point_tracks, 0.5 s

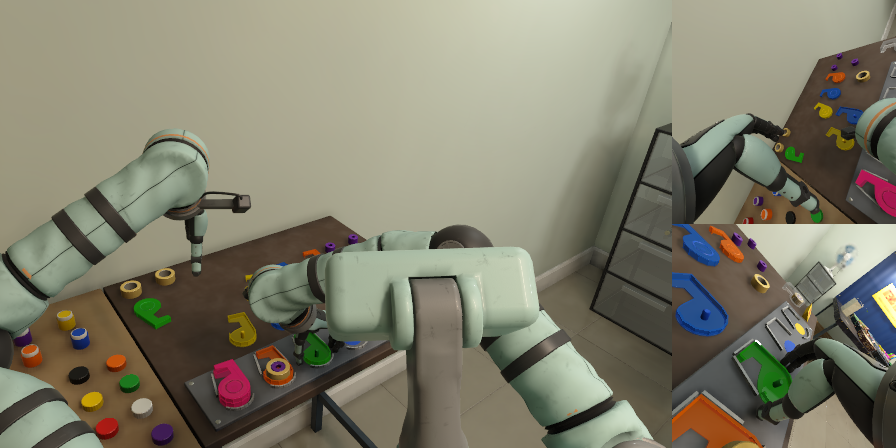R -34 229 956, -6 87 49, 81 -25 53, 58, tips 12 4 105, 18 75 105, 3 74 105. L -208 40 793, -6 87 49, 22 49 -84, 81, tips 13 10 103, 18 -89 104, 3 -90 105. Base. Camera 689, 6 -87 -49
0: (319.2, 296.9, 0.897)
1: (297.6, 358.7, 0.935)
2: (333.6, 342.4, 0.977)
3: (0.012, 0.004, 0.105)
4: (0.018, 0.075, 0.105)
5: (0.003, 0.074, 0.105)
10: (189.2, 175.9, 0.735)
11: (195.3, 268.5, 0.751)
12: (195.1, 232.6, 0.836)
13: (0.013, 0.010, 0.103)
14: (0.018, -0.089, 0.104)
15: (0.003, -0.090, 0.105)
base: (0.000, 0.000, 0.000)

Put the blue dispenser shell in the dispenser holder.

0: (320.3, 283.7, 0.883)
1: (297.7, 347.3, 0.921)
2: (335.4, 330.9, 0.964)
3: (0.012, 0.003, 0.105)
4: (0.018, 0.076, 0.106)
5: (0.003, 0.076, 0.105)
10: (189.4, 175.8, 0.735)
11: (195.5, 268.3, 0.751)
12: (195.3, 232.5, 0.836)
